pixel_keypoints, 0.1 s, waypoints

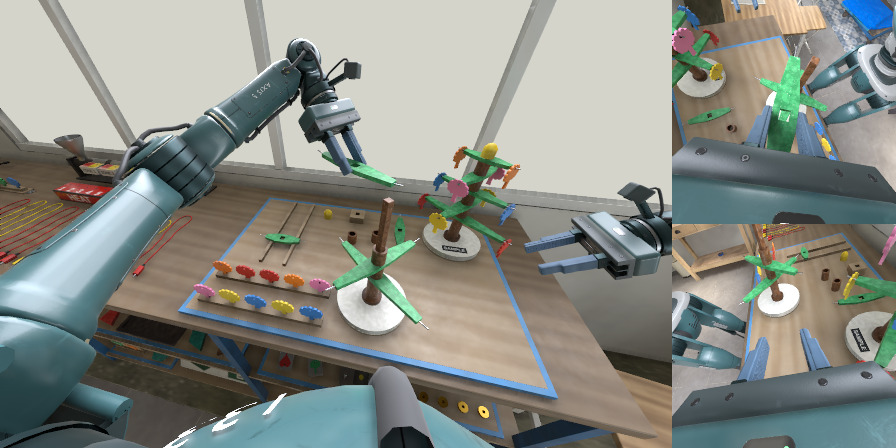R 386 63 425, -84 32 44, 16 -63 76, 44. L 34 -118 446, 47 87 12, -71 45 -55, 33. Base. Camera 526, 0 -77 -64

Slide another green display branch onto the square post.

L517317436540410443547407400 B500500500
